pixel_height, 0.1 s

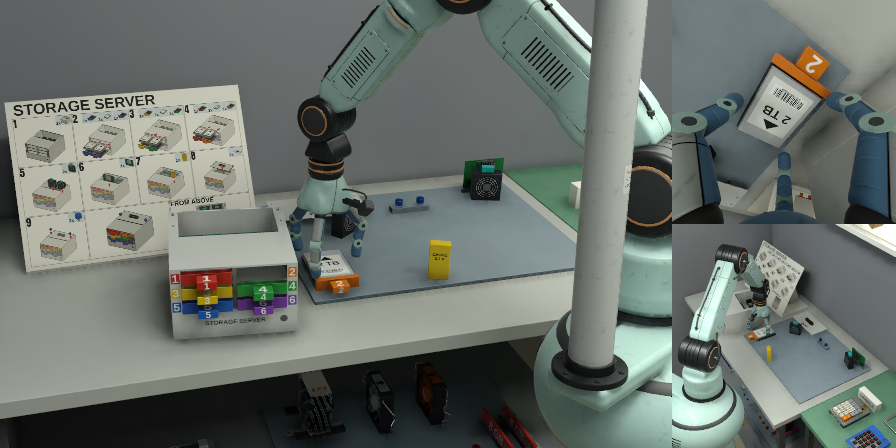R -5 717 1399, 0 100 0, -95 0 -32, 102, tips 0 -58 147, 52 31 147, -51 30 147. Base. Camera 763, 1 43 90, 100 -2 0

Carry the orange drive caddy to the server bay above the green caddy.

R328254053500475500493t500503499i496497499m503497499 B500500500
